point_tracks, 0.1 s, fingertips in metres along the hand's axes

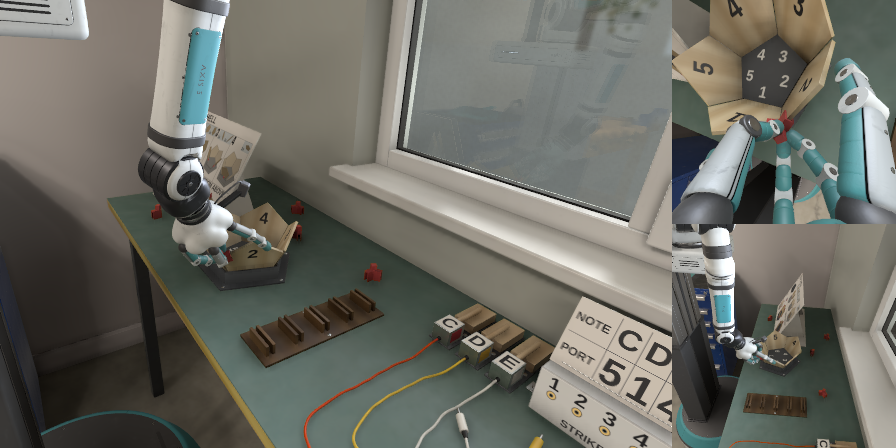R -231 60 810, 3 54 84, -12 84 -54, 5, tips 0 -14 146, 89 -29 145, 6 6 145, -5 6 144, -89 -29 145. Base. Camera 486, 7 -91 -40
0: (198.8, 220.2, 0.709)
1: (219.6, 248.1, 0.817)
2: (216.1, 259.1, 0.803)
3 thumb: (0.000, -0.014, 0.146)
4 index: (0.089, -0.029, 0.145)
5 middle: (0.006, 0.006, 0.145)
6 ring: (-0.005, 0.006, 0.144)
7 little: (-0.089, -0.029, 0.145)
base: (0.000, 0.000, 0.000)

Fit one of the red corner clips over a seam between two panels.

0: (197.7, 220.7, 0.712)
1: (220.1, 247.0, 0.822)
2: (215.1, 262.2, 0.803)
3 thumb: (0.000, 0.014, 0.126)
5 middle: (-0.009, -0.013, 0.128)
6 ring: (0.008, -0.011, 0.129)
7 little: (-0.088, -0.029, 0.145)
